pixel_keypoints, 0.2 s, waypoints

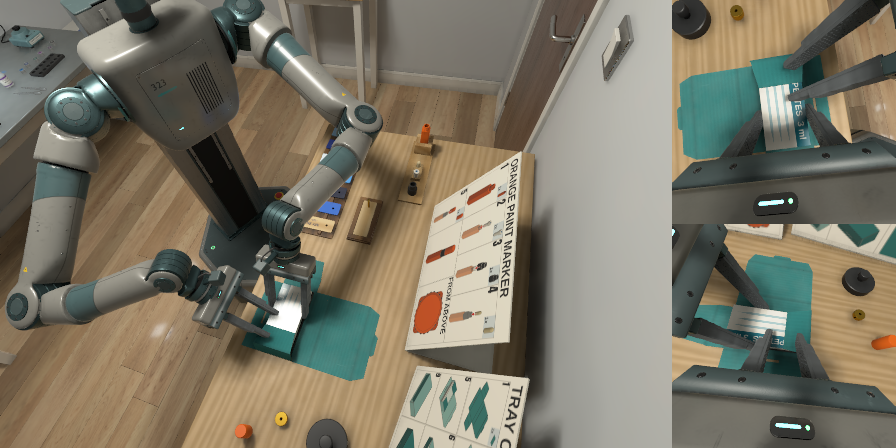R -163 236 839, 67 54 51, -31 82 -48, 44. L -118 208 875, -3 83 56, -95 -21 25, 78. Base. Camera 867, -10 -53 -84

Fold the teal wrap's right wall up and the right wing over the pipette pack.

R392617505438627508426670504 L450570507437617507469630509 B500500500
